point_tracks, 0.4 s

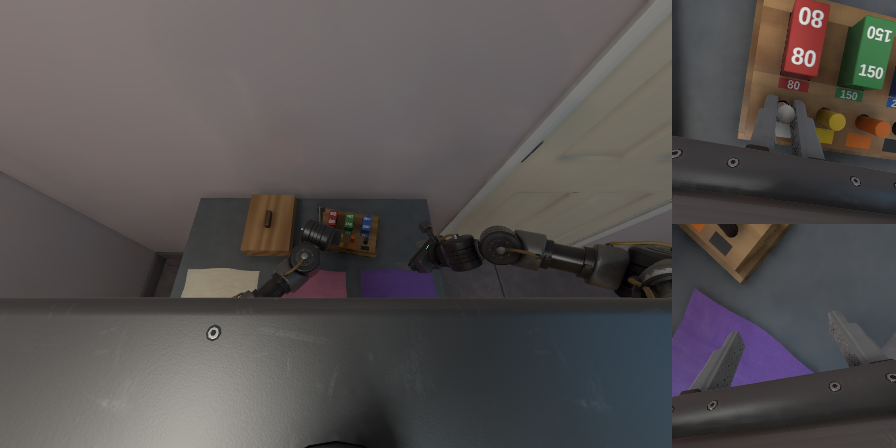R 239 99 770, -30 14 94, 71 -63 32, 88. L -31 38 850, 9 4 100, 98 18 -9, 15. Base. Head 0 63. Camera 1620, 0 -45 -89
0: (435.2, 252.8, 0.657)
1: (398.8, 265.3, 0.753)
2: (419.2, 242.7, 0.788)
10: (321.5, 233.9, 0.730)
11: (331.2, 234.7, 0.848)
12: (321.5, 232.8, 0.851)
base: (0.000, 0.000, 0.000)
head: (0.001, 1.099)

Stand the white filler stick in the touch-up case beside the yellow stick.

0: (435.2, 252.9, 0.657)
1: (398.8, 265.4, 0.753)
2: (419.2, 242.7, 0.788)
10: (321.6, 233.9, 0.731)
11: (333.0, 235.1, 0.848)
12: (319.9, 232.6, 0.853)
